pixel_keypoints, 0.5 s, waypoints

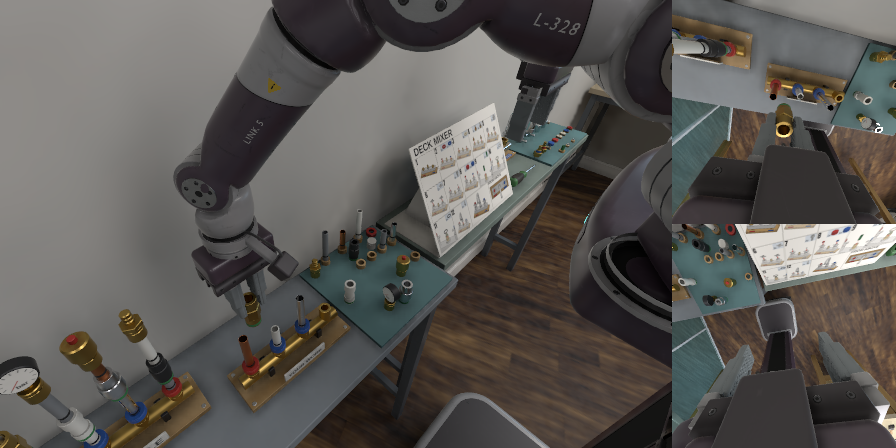R 369 -190 677, -1 76 65, 72 -45 53, 94. L -132 115 529, 0 75 66, 71 -47 53, 24. Base. Camera 677, 1 -76 -65

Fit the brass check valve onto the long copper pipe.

R715252501676365501702339501 L382545495404623484393634507 B500500500
